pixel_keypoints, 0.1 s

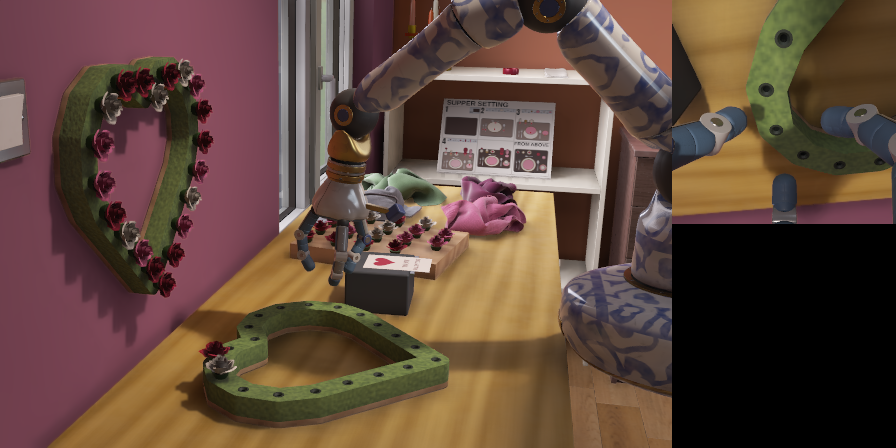R -8 70 1323, -14 94 31, -77 9 -63, 55, tips 0 -36 147, 31 18 147, -30 18 147. Base. Camera 529, 1 -96 -27

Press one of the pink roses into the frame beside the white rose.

R522447536531547534492553537t500500500i500500500m500500500 B500500500
